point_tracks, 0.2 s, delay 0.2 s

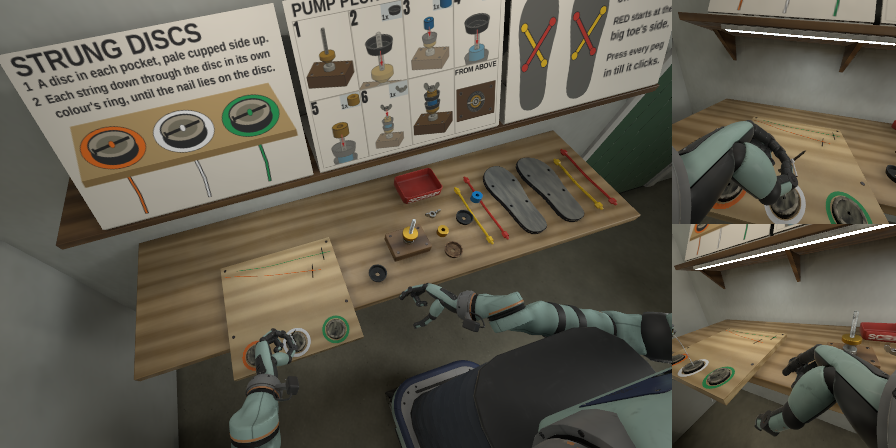R 174 201 740, -68 60 42, -36 -78 52, 39, tips 13 4 105, 12 75 105, 5 37 62. L -100 249 691, 55 -14 82, 73 55 -40, 0, tips 15 -33 90, 16 -42 92, 5 -37 57. Base. Camera 802, -4 -54 -84
0: (452.3, 282.5, 0.690)
1: (415.4, 320.8, 0.725)
2: (403.4, 297.8, 0.755)
3: (0.013, 0.004, 0.105)
4: (0.012, 0.075, 0.105)
5: (0.005, 0.037, 0.062)
10: (246.5, 364.9, 0.592)
11: (292.6, 340.2, 0.687)
12: (286.4, 333.8, 0.695)
13: (0.015, -0.033, 0.090)
14: (0.016, -0.042, 0.092)
15: (0.005, -0.037, 0.057)
base: (0.000, 0.000, 0.000)

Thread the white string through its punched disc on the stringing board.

0: (452.2, 282.6, 0.690)
1: (415.5, 320.9, 0.725)
2: (403.3, 297.8, 0.755)
4: (0.013, 0.075, 0.105)
5: (0.005, 0.036, 0.062)
10: (253.6, 368.6, 0.633)
11: (296.0, 344.9, 0.728)
12: (290.1, 338.8, 0.736)
13: (0.015, -0.035, 0.089)
14: (0.017, -0.037, 0.089)
15: (0.005, -0.037, 0.054)
